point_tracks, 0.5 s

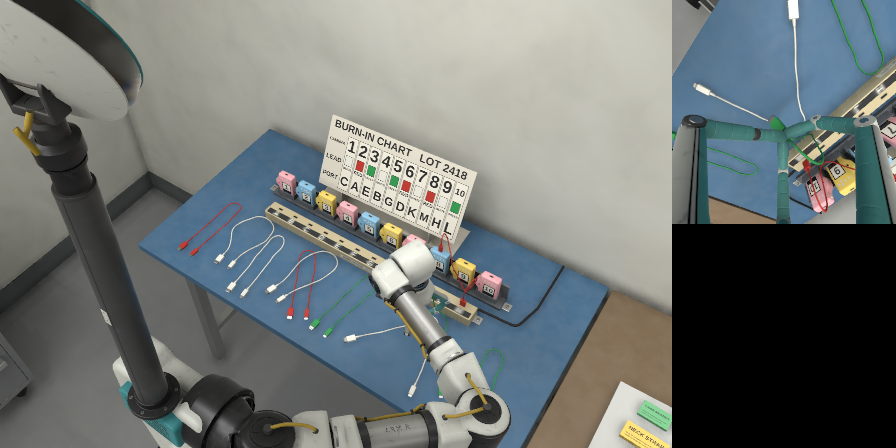R 207 240 1681, 14 55 82, 37 -80 47, 0, tips 0 -3 165, 7 3 168, -7 3 168. Base. Camera 2300, -4 -66 -75
0: (415.9, 296.8, 1.582)
1: (416.4, 322.3, 1.676)
2: (418.9, 315.3, 1.686)
3: (0.000, -0.003, 0.165)
4: (0.007, 0.003, 0.168)
5: (-0.007, 0.003, 0.168)
base: (0.000, 0.000, 0.000)

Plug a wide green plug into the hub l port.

0: (426.4, 286.4, 1.605)
1: (433.6, 296.4, 1.715)
2: (436.5, 288.9, 1.717)
3: (0.000, 0.002, 0.163)
4: (-0.003, -0.002, 0.162)
5: (0.003, -0.002, 0.162)
